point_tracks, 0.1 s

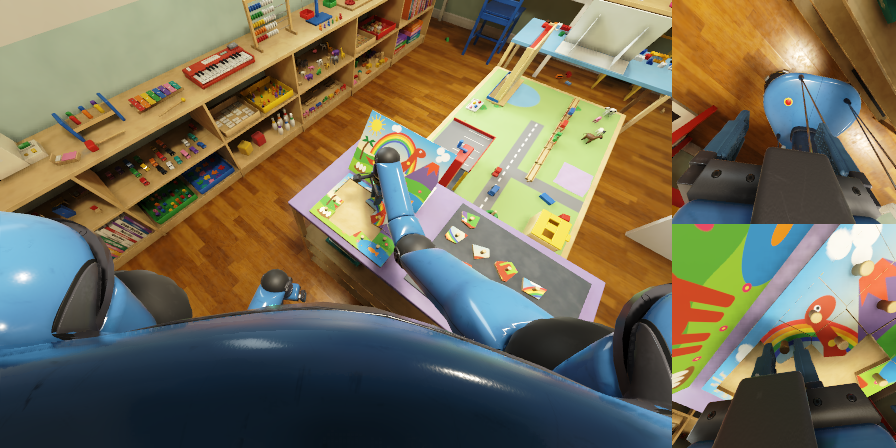R 162 -103 908, 0 46 89, 20 87 -45, 28. L -169 266 823, 0 46 89, 99 10 -5, 94. Base. Camera 1580, 0 -46 -89
0: (380.2, 178.8, 0.801)
1: (373.3, 192.7, 0.919)
2: (376.7, 202.5, 0.897)
10: (282.2, 288.9, 0.717)
11: (304.3, 297.1, 0.821)
12: (273.8, 293.6, 0.826)
base: (0.000, 0.000, 0.000)

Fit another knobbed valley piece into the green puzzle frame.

0: (382.6, 177.5, 0.786)
1: (375.2, 191.8, 0.903)
2: (378.7, 201.7, 0.881)
10: (282.2, 289.0, 0.717)
11: (304.3, 297.1, 0.821)
12: (273.8, 293.7, 0.826)
